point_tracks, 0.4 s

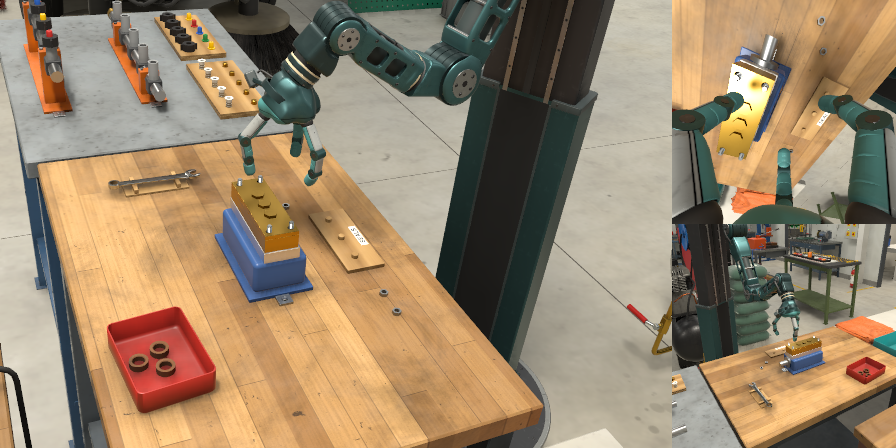R -82 -99 1311, -8 83 56, 95 -10 28, 95, tips 0 -60 152, 46 27 152, -46 26 152. Base. Camera 807, 9 -83 -55
0: (289.1, 96.8, 1.244)
1: (251.6, 165.9, 1.295)
2: (319.0, 160.6, 1.327)
3: (0.000, -0.060, 0.152)
4: (0.046, 0.027, 0.152)
5: (-0.046, 0.026, 0.152)
base: (0.000, 0.000, 0.000)

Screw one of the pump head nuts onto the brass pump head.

0: (292.1, 76.2, 1.297)
1: (264.5, 141.0, 1.357)
2: (311.7, 141.0, 1.372)
3: (0.000, -0.047, 0.152)
4: (0.029, 0.017, 0.137)
5: (-0.029, 0.016, 0.137)
